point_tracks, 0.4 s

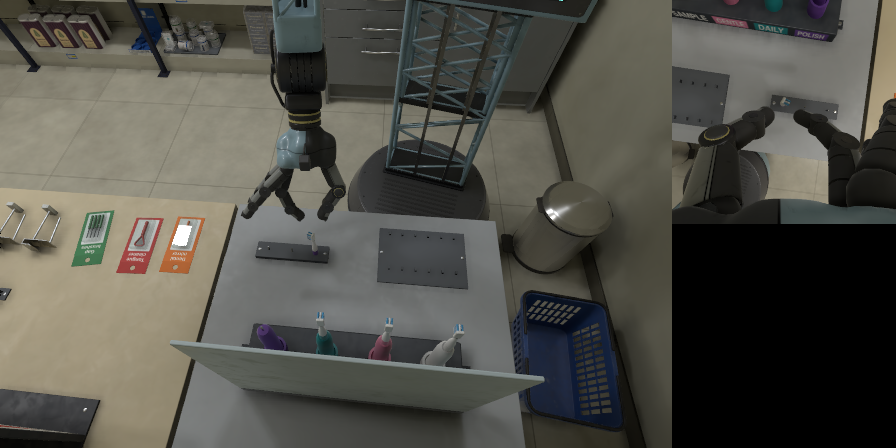R -52 -28 792, 3 87 49, -100 1 3, 25, tips 0 -25 176, 30 125 157, 0 23 178, -30 124 157. Camera 803, -3 -52 -85
0: (306.2, 154.0, 0.733)
1: (320.7, 209.4, 0.791)
2: (298.9, 209.7, 0.792)
3: (0.000, -0.025, 0.176)
4: (0.030, 0.125, 0.157)
5: (0.000, 0.023, 0.178)
6: (-0.030, 0.124, 0.157)

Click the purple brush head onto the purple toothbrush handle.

0: (304.1, 156.3, 0.741)
1: (321.1, 210.3, 0.799)
2: (299.3, 212.0, 0.799)
3: (0.000, -0.026, 0.176)
5: (0.000, 0.024, 0.178)
